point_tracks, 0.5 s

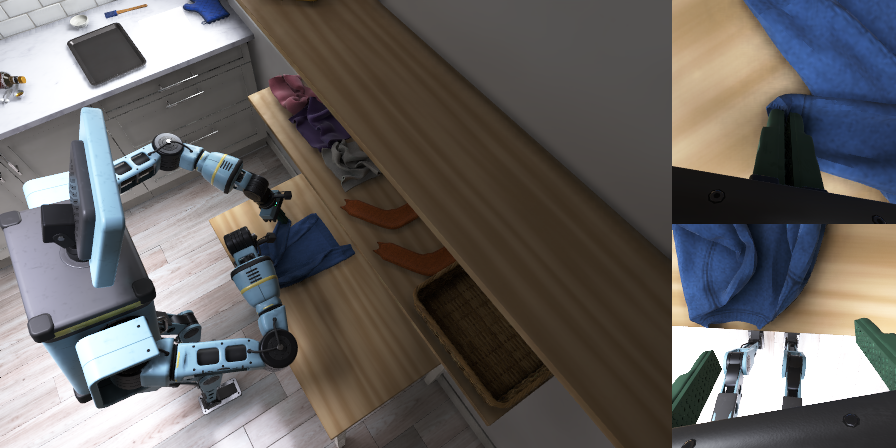R -256 143 1382, 4 45 89, 74 58 -33, 110. L -197 -15 1651, 37 52 77, -22 85 -48, 2. Base. Camera 2236, -1 -50 -87
0: (246.2, 253.4, 1.275)
1: (241.1, 255.5, 1.403)
2: (268.8, 280.7, 1.361)
10: (267.8, 201.3, 1.559)
11: (282.4, 221.6, 1.646)
12: (284.1, 216.6, 1.657)
base: (0.000, 0.000, 0.000)

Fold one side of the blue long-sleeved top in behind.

0: (246.3, 253.4, 1.275)
1: (241.1, 255.4, 1.404)
2: (268.8, 280.6, 1.361)
10: (267.2, 199.2, 1.517)
11: (282.9, 220.0, 1.603)
12: (285.2, 215.1, 1.611)
